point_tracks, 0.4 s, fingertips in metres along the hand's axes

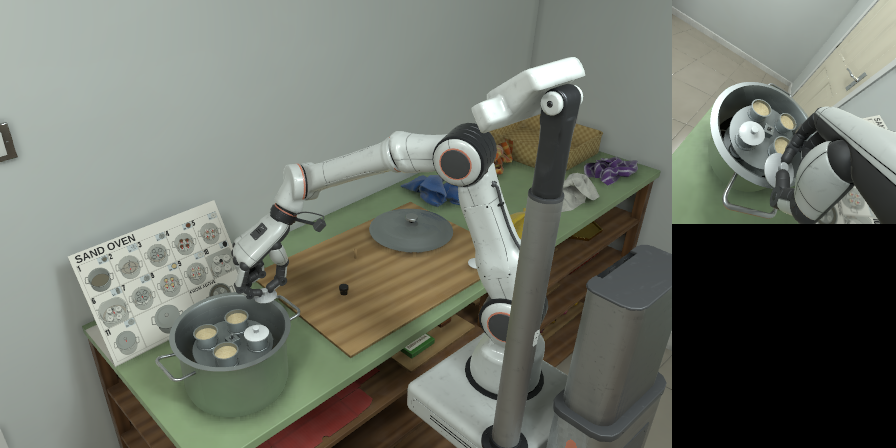R -175 169 1509, 4 85 52, -87 29 -40, 2, tips 24 49 154, 26 81 156, 9 64 89, -14 61 79, -31 59 72. Base. Camera 1110, -2 -86 -51
0: (257.3, 252.1, 1.446)
1: (266.9, 291.5, 1.514)
2: (258.4, 294.6, 1.505)
3 thumb: (0.024, 0.049, 0.154)
4 index: (0.026, 0.081, 0.156)
5 middle: (0.009, 0.064, 0.089)
6 ring: (-0.014, 0.061, 0.079)
7 little: (-0.031, 0.059, 0.072)
base: (0.000, 0.000, 0.000)

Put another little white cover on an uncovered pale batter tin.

0: (227.5, 260.4, 1.423)
1: (237.3, 300.4, 1.490)
2: (229.4, 303.1, 1.482)
3 thumb: (0.024, 0.053, 0.153)
4 index: (0.027, 0.077, 0.155)
6 ring: (-0.015, 0.061, 0.079)
7 little: (-0.030, 0.059, 0.072)
